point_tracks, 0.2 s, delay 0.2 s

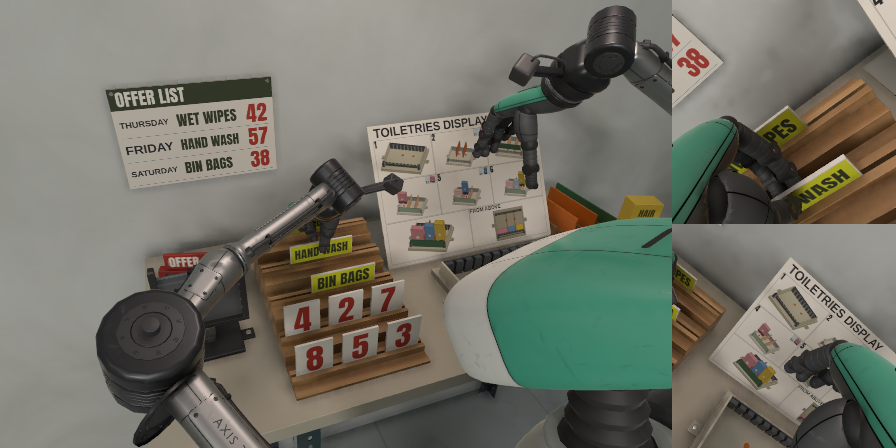R 256 -90 715, -1 85 53, -38 -49 78, 96, tips 15 -12 123, 21 106 124, 4 106 125, -13 107 122, -28 104 102. L -28 35 872, -4 79 62, 34 59 -73, 0, tips 15 -39 124, 24 -53 125, 6 -54 125, -10 -40 60, -21 -40 54. Base. Camera 598, 1 -85 -53
0: (520.9, 84.4, 0.652)
1: (530.7, 179.8, 0.670)
2: (479.8, 149.5, 0.761)
3: (0.015, -0.012, 0.123)
4: (0.021, 0.106, 0.124)
5: (0.004, 0.106, 0.125)
6: (-0.013, 0.107, 0.122)
7: (-0.028, 0.104, 0.102)
10: (321.7, 188.2, 0.798)
11: (321.8, 245.5, 0.864)
12: (318.4, 238.8, 0.879)
13: (0.015, -0.039, 0.124)
14: (0.024, -0.053, 0.125)
15: (0.006, -0.054, 0.125)
16: (-0.010, -0.040, 0.060)
17: (-0.021, -0.040, 0.054)
base: (0.000, 0.000, 0.000)

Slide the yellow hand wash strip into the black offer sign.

10: (319.1, 161.8, 0.769)
11: (319.4, 223.2, 0.835)
12: (315.9, 216.7, 0.850)
13: (0.017, -0.052, 0.120)
14: (0.023, -0.047, 0.123)
15: (0.005, -0.049, 0.123)
16: (-0.010, -0.041, 0.057)
17: (-0.021, -0.041, 0.052)
